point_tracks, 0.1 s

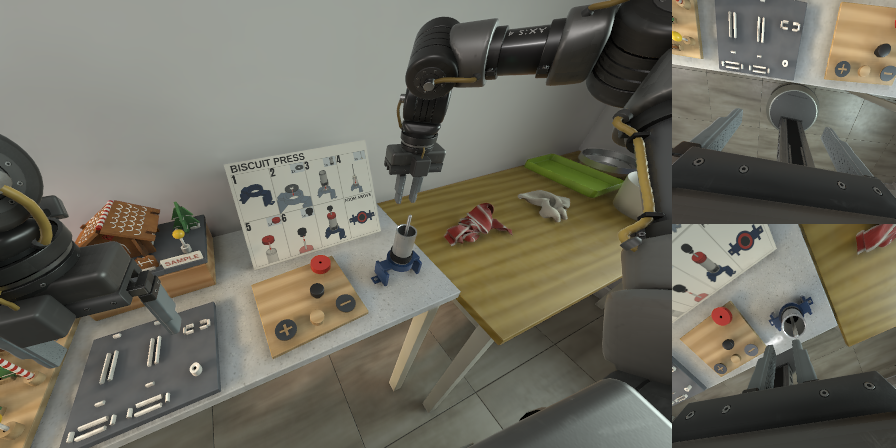R 163 -63 585, 0 76 64, 99 -8 9, 24. L -257 132 291, 0 77 64, 95 -20 24, 110. Base. Camera 1441, 0 -77 -64
0: (415.3, 146.5, 0.508)
1: (395.4, 196.5, 0.583)
2: (413.6, 195.2, 0.587)
10: (33.9, 269.5, 0.214)
11: (175.5, 319.9, 0.306)
12: (45.0, 354.9, 0.275)
base: (0.000, 0.000, 0.000)

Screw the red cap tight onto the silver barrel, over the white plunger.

0: (393.9, 153.8, 0.522)
1: (377.6, 201.5, 0.598)
2: (395.7, 200.7, 0.600)
10: (34.3, 269.2, 0.214)
11: (175.5, 319.5, 0.307)
12: (45.3, 354.4, 0.276)
